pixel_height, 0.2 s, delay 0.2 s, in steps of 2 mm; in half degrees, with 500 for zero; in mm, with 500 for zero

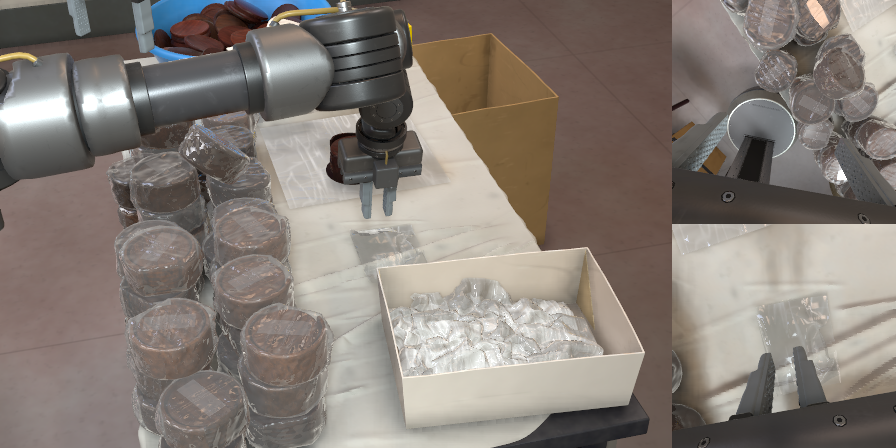R 28 796 1192, -5 98 17, 98 2 20, 21. L -328 538 1257, 0 100 0, 84 0 -54, 110. Camera 1617, -2 57 82, 100 4 0

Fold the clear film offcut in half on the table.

R370206411500500498500 L113033539
